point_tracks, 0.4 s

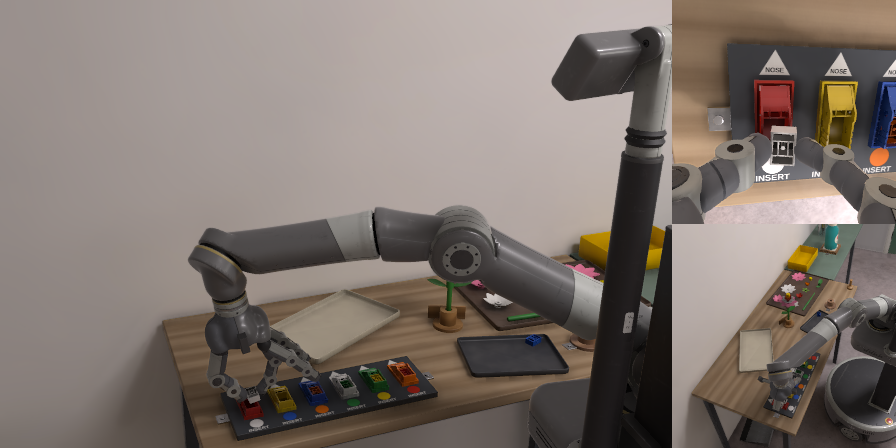R -156 299 1386, 14 88 46, 93 -27 24, 17, tips 0 -22 176, 30 113 166, 0 18 178, -30 114 166. Camera 845, 0 -93 -36
0: (237.3, 332.8, 1.331)
1: (240.4, 389.3, 1.381)
2: (259.7, 382.8, 1.390)
3: (0.000, -0.022, 0.176)
4: (0.030, 0.113, 0.166)
5: (0.000, 0.018, 0.178)
6: (-0.030, 0.114, 0.166)

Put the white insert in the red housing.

0: (234.8, 333.7, 1.330)
1: (241.5, 388.7, 1.382)
2: (253.1, 384.8, 1.388)
3: (0.000, -0.020, 0.175)
4: (0.030, 0.114, 0.165)
5: (0.000, 0.015, 0.177)
